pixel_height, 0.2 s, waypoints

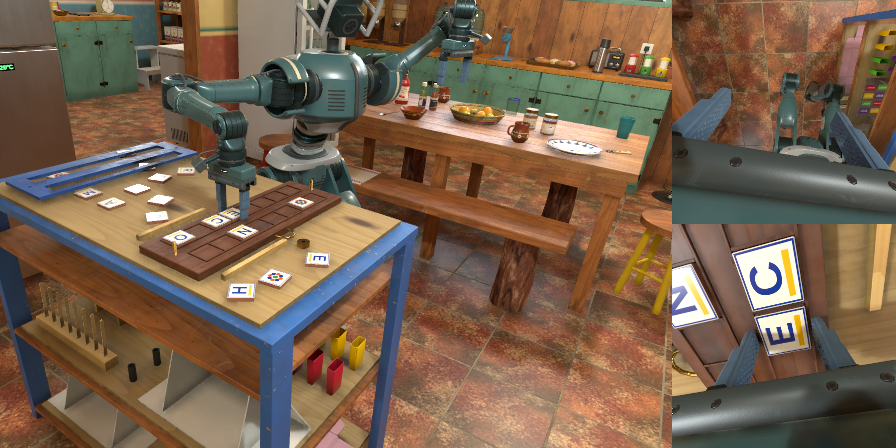R -216 508 1092, 1 100 0, -84 0 54, 60. L 386 247 1610, 0 100 0, -74 0 -68, 110. Base. Camera 557, 3 43 90, 100 -7 0

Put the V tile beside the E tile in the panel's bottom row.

R232207056500500500500 L451079310
